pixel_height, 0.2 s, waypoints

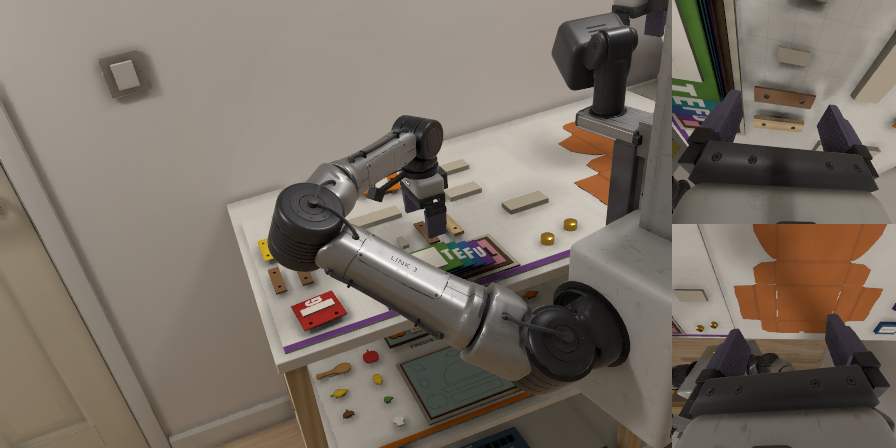R 544 411 1197, 0 100 0, 87 0 48, 94. L 72 631 981, 0 100 0, -30 0 96, 94. Base. Camera 684, -9 53 84, 99 16 0

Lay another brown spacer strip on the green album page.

R636036273 L425226030499500500500 B500500500
